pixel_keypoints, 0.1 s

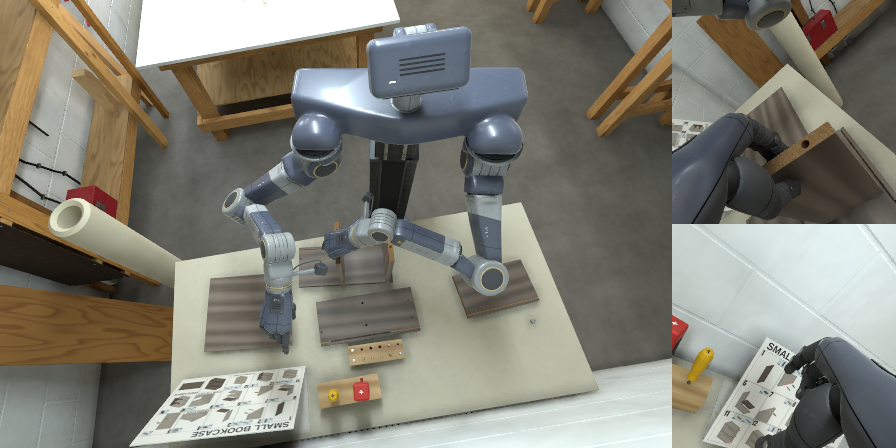R -118 275 882, 6 65 76, -9 76 -64, 52, tips 15 1 125, 15 92 126, 6 43 74, -10 40 66, -21 39 60. L 4 73 1075, 1 38 92, 100 -3 0, 8, tips 16 -33 124, 24 -56 125, 7 -56 124, -10 -44 55, -22 -42 51. Base. Camera 2031, -8 -40 -91

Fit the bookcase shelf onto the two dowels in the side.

R444629500454644497450680503i500500500m500500500r500500500l500500499 L501519525505537523499538524t508450468i494526486m497523485r500500501l501501501 B500500500
